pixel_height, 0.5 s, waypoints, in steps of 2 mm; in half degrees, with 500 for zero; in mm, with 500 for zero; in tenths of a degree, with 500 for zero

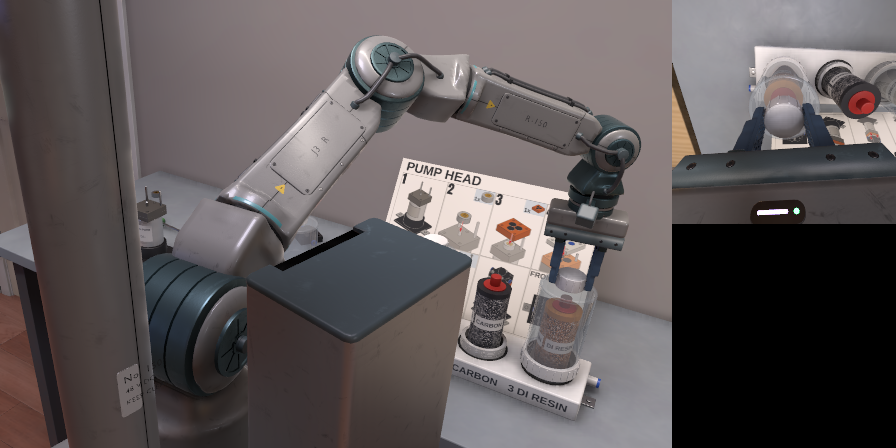R 401 475 823, 0 100 0, -93 0 37, 43. Base. Camera 1497, 2 44 90, 100 -6 0

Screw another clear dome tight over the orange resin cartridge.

R572276512500611500491
